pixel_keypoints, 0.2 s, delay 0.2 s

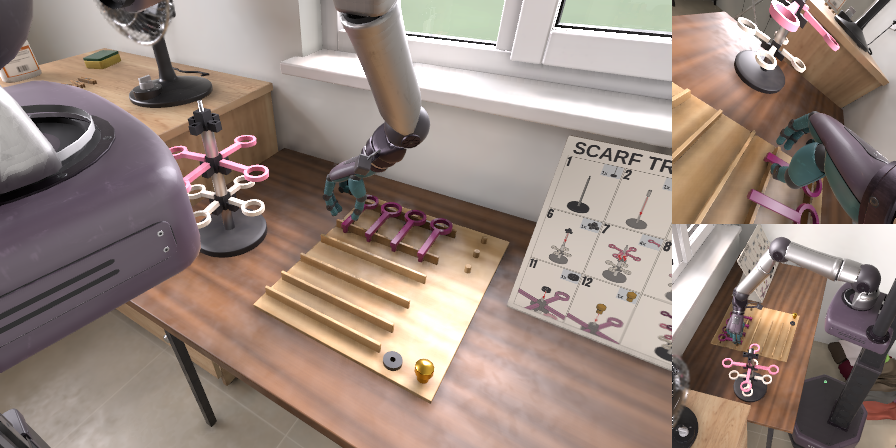R 20 -27 852, 2 81 58, -84 -31 45, 29, tips 15 25 124, 24 69 125, 6 69 125, -10 40 66, -22 39 59. Base. Camera 563, -3 -79 -61

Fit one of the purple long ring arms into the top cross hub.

R509407508521489507499477510t500500500i500500500m500500500r500500500l501500500 B500500500
